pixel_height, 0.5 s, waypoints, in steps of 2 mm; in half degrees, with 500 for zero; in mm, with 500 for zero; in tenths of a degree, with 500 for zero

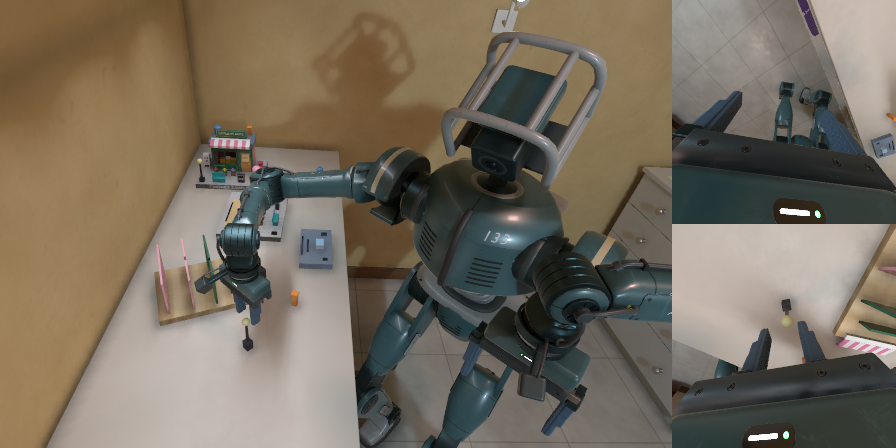R -140 717 607, 1 100 1, -75 1 66, 38. L 275 514 315, 0 100 0, -73 0 69, 110. Base. Camera 1624, 5 60 80, 100 -7 0

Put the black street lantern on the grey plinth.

R243322436500497499500 L506393555 B500500500
